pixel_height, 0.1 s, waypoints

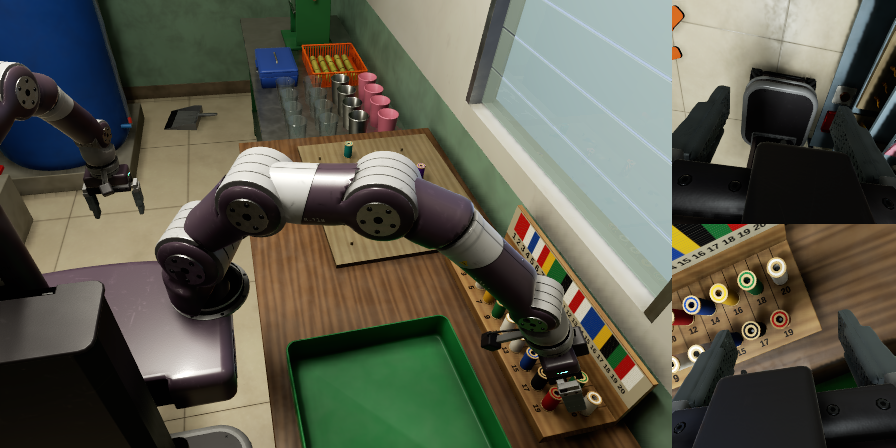R 415 702 397, 51 86 0, -1 0 -100, 94. L -513 807 887, 0 100 0, 98 0 21, 94. Base. Camera 862, 3 68 73, 100 -5 0

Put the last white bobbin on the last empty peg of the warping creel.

R558374161500501501500 L119209055 B500500500
